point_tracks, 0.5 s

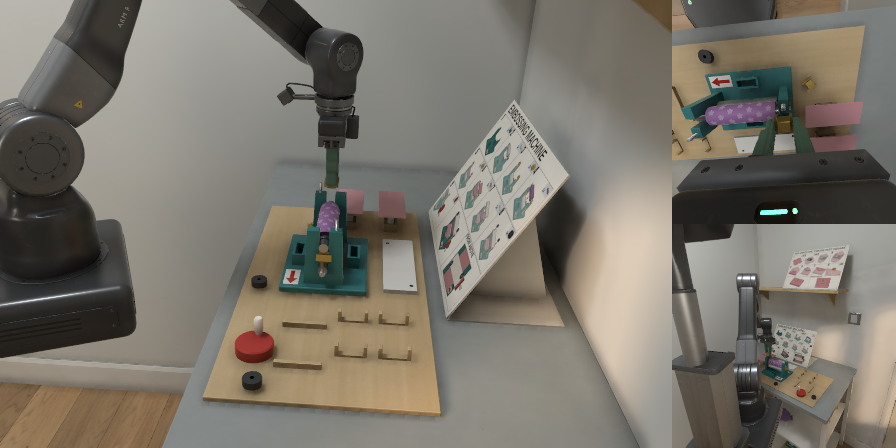R -7 -90 1196, -3 90 44, 6 -43 90, 24. Base. Camera 600, 3 -90 -44
0: (333.0, 111.4, 1.143)
1: (330.4, 179.0, 1.176)
2: (332.1, 170.3, 1.215)
base: (0.000, 0.000, 0.000)

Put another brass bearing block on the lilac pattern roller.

0: (330.4, 127.0, 1.157)
1: (329.7, 190.9, 1.200)
2: (330.5, 186.7, 1.218)
